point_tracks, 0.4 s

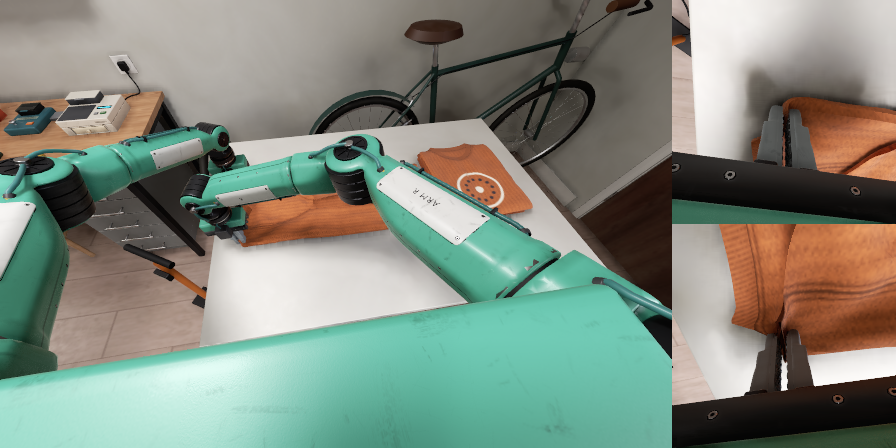R -289 45 730, 9 54 84, 98 -18 1, 6. L -329 -127 844, 8 55 83, 98 -18 3, 4. Base. Head -9 56. Camera 648, 0 -56 -83
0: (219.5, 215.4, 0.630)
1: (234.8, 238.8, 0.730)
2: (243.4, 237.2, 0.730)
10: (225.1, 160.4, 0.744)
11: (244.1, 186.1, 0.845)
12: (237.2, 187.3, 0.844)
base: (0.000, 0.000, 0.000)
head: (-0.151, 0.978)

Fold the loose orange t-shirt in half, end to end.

0: (214.3, 214.6, 0.623)
1: (230.6, 238.3, 0.723)
2: (238.6, 236.9, 0.724)
10: (220.3, 158.7, 0.737)
11: (239.4, 184.9, 0.838)
12: (233.6, 186.0, 0.837)
